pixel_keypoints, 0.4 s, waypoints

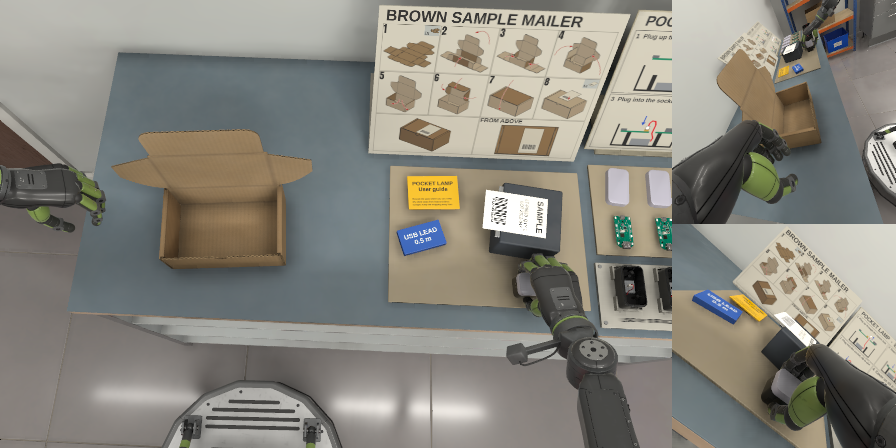R 353 113 994, -1 3 100, -7 -100 3, 38, tips 16 19 124, 21 72 126, 4 72 125, -13 72 122, -28 74 109. L -421 -4 890, 7 45 89, -93 36 -11, 28, tips 15 -25 124, 21 -68 125, 4 -68 125, -12 -69 122, -27 -71 109. Base. Camera 1014, 0 -31 -95

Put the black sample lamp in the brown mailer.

R731590419700601429694564428t501521495i500487497m500495499r500497499l500500500 L206440500231504500261487501t500500500i500500500m500500500r500501500l500500500 B500500500
